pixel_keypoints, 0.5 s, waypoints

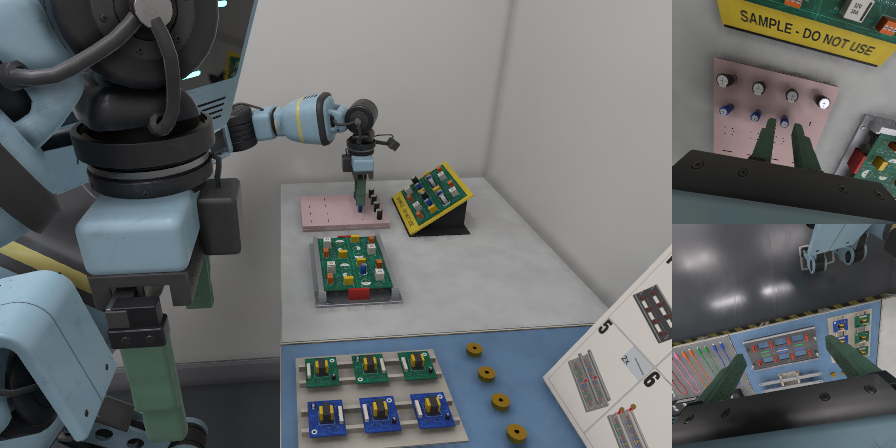R -100 81 325, 0 89 47, -10 -46 88, 110. L 60 -65 1233, 0 88 47, 9 46 -88, 23. Base. Camera 570, 1 -88 -47

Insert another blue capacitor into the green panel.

L524400505524473505521462505 B500500500
